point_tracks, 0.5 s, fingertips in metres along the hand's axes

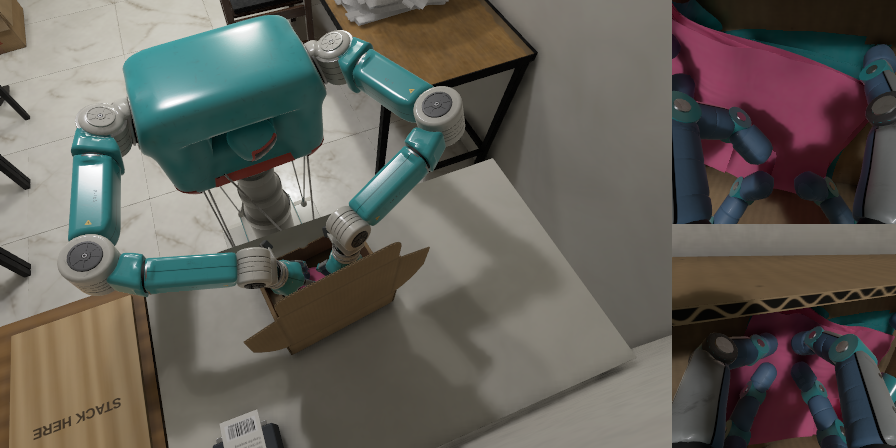R -76 144 976, 39 27 88, 90 11 -43, 19, tips 0 -16 123, 16 0 123, 0 17 123, -17 0 123. L 16 143 967, -4 63 77, 30 -73 61, 80, tips 0 74 123, 19 0 91, 0 -19 91, -20 0 91. Base. Camera 944, -3 -48 -88
0: (277.8, 274.7, 0.871)
1: (296.6, 281.0, 0.985)
2: (310.4, 283.8, 0.968)
3 thumb: (0.000, -0.016, 0.123)
4 index: (0.016, 0.000, 0.123)
5 middle: (0.000, 0.017, 0.123)
6 ring: (-0.017, 0.000, 0.123)
10: (344.7, 254.0, 0.874)
11: (347.7, 266.0, 0.997)
12: (335.6, 300.3, 0.936)
13 thumb: (0.000, 0.074, 0.123)
14 index: (0.019, 0.000, 0.091)
15 middle: (0.000, -0.019, 0.091)
16 ring: (-0.020, 0.000, 0.091)
base: (0.000, 0.000, 0.000)

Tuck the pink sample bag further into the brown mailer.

0: (278.1, 275.3, 0.874)
1: (295.6, 281.3, 0.989)
2: (311.7, 284.5, 0.970)
3 thumb: (0.000, -0.022, 0.125)
4 index: (0.017, 0.000, 0.123)
6 ring: (-0.020, 0.000, 0.124)
10: (345.7, 255.7, 0.876)
11: (351.6, 266.0, 1.000)
12: (339.7, 301.1, 0.942)
